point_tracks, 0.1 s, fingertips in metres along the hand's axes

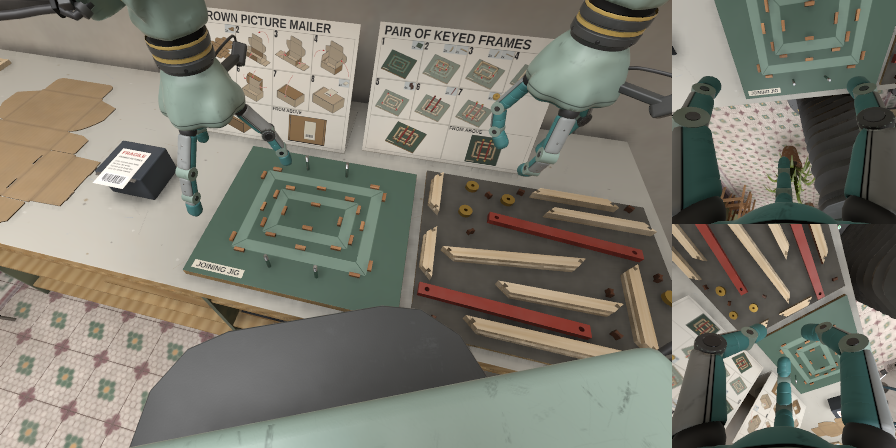R 261 -101 434, -1 57 82, -96 22 -16, 46, tips 0 -31 146, 27 15 146, -27 15 146. L -156 -86 452, 0 57 82, 99 -14 10, 142, tips 0 82 147, 71 -41 147, -71 -41 147. Base. Head -10 55. Camera 604, 0 -56 -83
0: (580.2, 64.4, 0.335)
1: (544.2, 145.4, 0.439)
2: (503.0, 154.2, 0.429)
3 thumb: (0.000, -0.031, 0.146)
4 index: (0.027, 0.015, 0.146)
5 middle: (-0.027, 0.015, 0.146)
10: (196.6, 86.0, 0.353)
11: (283.2, 156.6, 0.460)
12: (168.4, 170.1, 0.445)
13 thumb: (0.000, 0.082, 0.147)
14 index: (0.071, -0.041, 0.147)
15 middle: (-0.071, -0.041, 0.147)
base: (0.000, 0.000, 0.000)
head: (-0.168, 0.967)

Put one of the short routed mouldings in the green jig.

0: (642.0, 54.0, 0.310)
1: (581.8, 137.3, 0.420)
2: (552.0, 156.9, 0.399)
4 index: (0.027, 0.016, 0.146)
5 middle: (-0.027, 0.016, 0.146)
10: (197.0, 86.2, 0.352)
11: (283.7, 156.8, 0.459)
12: (168.6, 170.3, 0.443)
